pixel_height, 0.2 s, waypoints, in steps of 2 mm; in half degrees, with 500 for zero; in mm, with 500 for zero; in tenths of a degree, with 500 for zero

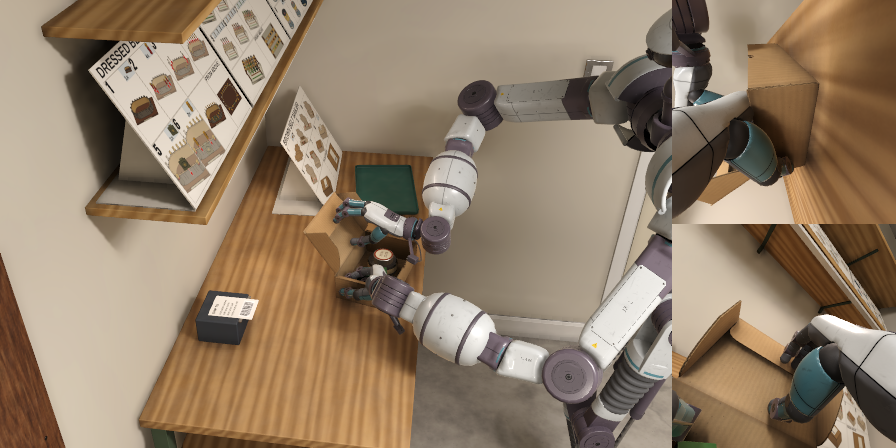R 27 1172 1669, -75 57 33, -53 -82 21, 63, tips 21 17 153, 30 99 154, 5 101 155. L 27 1269 1529, -75 52 40, -45 4 -89, 3, tips 20 -42 153, 29 -65 154, 6 -66 155. Base. Camera 2149, 0 57 82, 100 0 0

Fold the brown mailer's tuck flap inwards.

R347229487500500500498t500500500i500500500m501497499 L347288437501501502497t503471489i499517492m501511495 B500500500
